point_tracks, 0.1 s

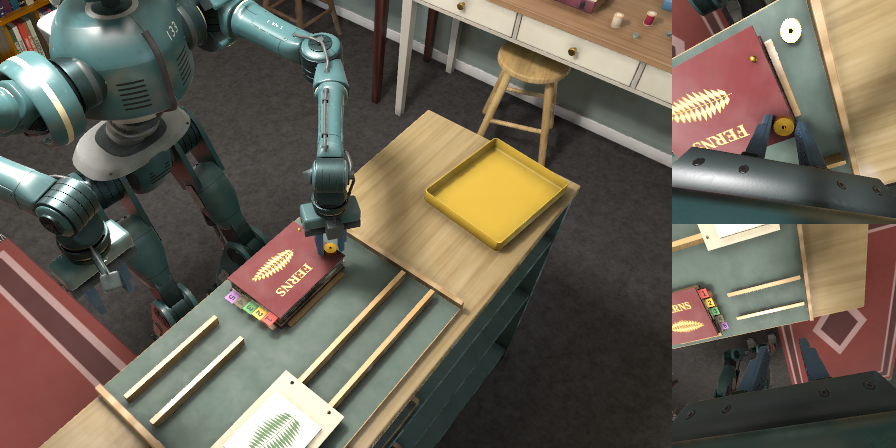R -350 111 975, 1 64 77, -64 59 -49, 42. L -11 46 1280, 0 64 77, 97 -18 16, 33. Base. Camera 1085, 0 -65 -76
0: (88.0, 247.3, 0.883)
1: (127.6, 281.5, 0.991)
2: (95.5, 307.1, 0.960)
10: (329.3, 206.7, 1.189)
11: (341.9, 242.9, 1.285)
12: (317.0, 247.7, 1.276)
base: (0.000, 0.000, 0.000)

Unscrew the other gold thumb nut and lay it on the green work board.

0: (88.1, 246.9, 0.883)
1: (127.6, 281.1, 0.991)
2: (95.6, 306.7, 0.960)
10: (329.3, 206.7, 1.189)
11: (334.2, 244.4, 1.282)
12: (324.8, 246.3, 1.279)
